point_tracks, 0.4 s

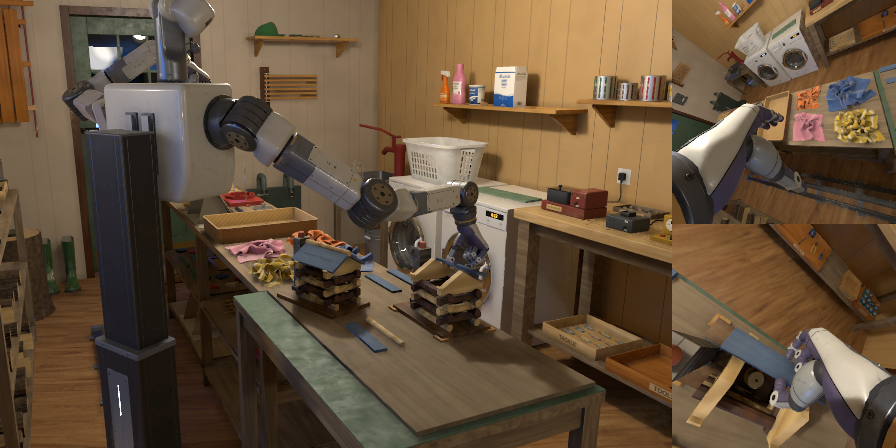R 350 126 1712, -35 93 5, 84 29 46, 19, tips 17 23 107, 17 69 108, 6 45 63, -10 42 56, -22 42 51. L -452 -405 2028, 0 97 23, -58 19 -79, 96, tips 15 12 123, 21 -106 124, 4 -106 125, -13 -107 122, -28 -104 102. Base. Camera 685, 0 -97 -23
0: (474.9, 227.9, 1.706)
1: (454.1, 265.9, 1.703)
2: (464.5, 269.5, 1.721)
3: (0.017, 0.023, 0.107)
4: (0.017, 0.069, 0.108)
5: (0.006, 0.045, 0.063)
6: (-0.010, 0.042, 0.056)
7: (-0.022, 0.042, 0.051)
10: (197.4, 64.6, 2.001)
11: (186.0, 102.3, 1.982)
12: (212.3, 101.2, 2.074)
13: (0.015, 0.012, 0.123)
14: (0.021, -0.106, 0.124)
15: (0.004, -0.106, 0.125)
16: (-0.013, -0.107, 0.122)
17: (-0.028, -0.104, 0.102)
base: (0.000, 0.000, 0.000)

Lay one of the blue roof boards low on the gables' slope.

0: (478.9, 230.7, 1.705)
1: (456.9, 267.6, 1.708)
2: (463.0, 270.3, 1.719)
3: (0.017, 0.027, 0.105)
4: (0.018, 0.063, 0.106)
5: (0.006, 0.044, 0.063)
10: (197.5, 64.6, 2.001)
11: (186.1, 102.3, 1.982)
12: (212.3, 101.2, 2.075)
